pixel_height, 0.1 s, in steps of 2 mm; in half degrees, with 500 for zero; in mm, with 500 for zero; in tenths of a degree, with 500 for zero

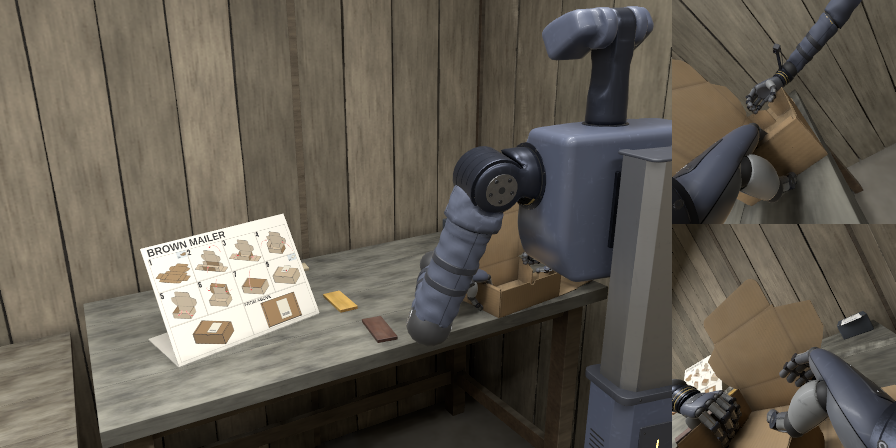R 549 633 1585, -93 23 -27, -34 -35 87, 49, tips 15 15 124, 21 78 125, 4 79 125, -13 79 122, -25 81 109. L 379 702 1472, 29 94 18, -82 34 -46, 13, tips 17 -32 124, 22 -60 125, 4 -60 124, -13 -60 122, -27 -73 109. Base. Camera 1522, -1 30 96, 100 4 0

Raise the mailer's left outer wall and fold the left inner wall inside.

R532265439497500500503t496498499i500499500m500501500r497496499l502498500 L482304407495500504505t500503500i500497500m500497500r500497500l500497500 B500500500
